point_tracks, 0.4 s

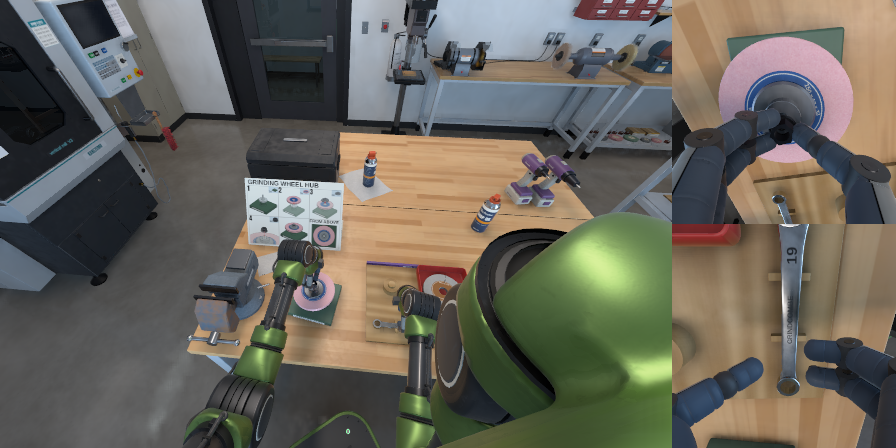R 220 314 852, 1 69 72, 0 72 -69, 31, tips 0 -24 130, 12 23 131, -12 24 131. L -78 198 875, 0 73 68, 42 -62 66, 10, tips 0 15 145, 12 -12 147, -12 -13 147. Base. Camera 1836, 0 -68 -74
0: (407.3, 299.4, 0.766)
1: (399.1, 309.0, 0.870)
2: (401.8, 323.8, 0.835)
3: (0.000, -0.024, 0.130)
4: (0.012, 0.023, 0.131)
5: (-0.012, 0.024, 0.131)
10: (310.0, 258.2, 0.793)
11: (314.3, 277.1, 0.885)
12: (310.2, 283.7, 0.865)
13: (0.000, 0.015, 0.145)
14: (0.012, -0.012, 0.147)
15: (-0.012, -0.013, 0.147)
base: (0.000, 0.000, 0.000)

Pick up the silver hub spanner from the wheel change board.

0: (412.9, 303.1, 0.776)
1: (404.6, 313.5, 0.878)
2: (406.7, 328.0, 0.842)
3: (0.000, -0.024, 0.129)
10: (309.6, 260.4, 0.796)
11: (313.6, 279.5, 0.886)
12: (310.8, 284.0, 0.873)
13: (0.000, 0.007, 0.142)
14: (0.012, -0.004, 0.144)
15: (-0.012, -0.003, 0.143)
